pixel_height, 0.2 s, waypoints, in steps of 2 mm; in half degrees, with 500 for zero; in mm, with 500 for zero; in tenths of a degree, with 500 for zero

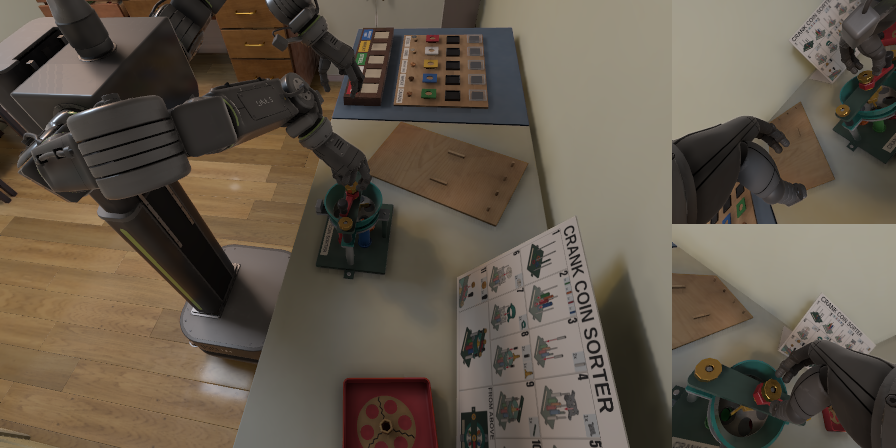R -26 539 503, 0 100 0, 91 0 -43, 27, tips 8 19 104, 20 59 106, 6 60 106, -8 36 47, -18 35 42. L -39 477 725, -1 100 0, -94 0 35, 49, tips 13 -8 104, 20 -70 105, 6 -70 105, -8 -34 55, -18 -32 50. Base. Camera 1556, -8 80 59, 99 10 0

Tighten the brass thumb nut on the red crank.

R345180518500496500522t503489501i500512500m500511500r500498505l500498504 L339088540t500500500i500500500m500500500r500500499l501500500 B500500500
